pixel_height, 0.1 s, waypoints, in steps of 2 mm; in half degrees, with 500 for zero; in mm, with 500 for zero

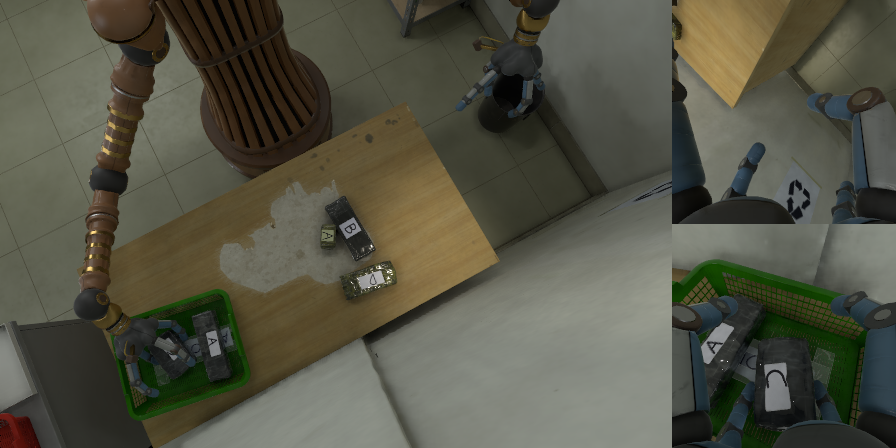R -495 1274 -207, 51 61 -60, -82 56 -12, 153, tips 0 -88 179, 89 0 179, -10 84 179, -85 13 179. L 459 1153 537, -5 86 -50, -42 44 80, 87, tips 0 54 179, 146 0 157, 0 -53 179, -144 0 160. Camera 2082, -1 99 15, 100 1 0

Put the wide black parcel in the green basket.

R170361402501500501499t500500500i500500500m498500500r501503500 L500100464500499500500t500501500i500500501m500500500r498500499
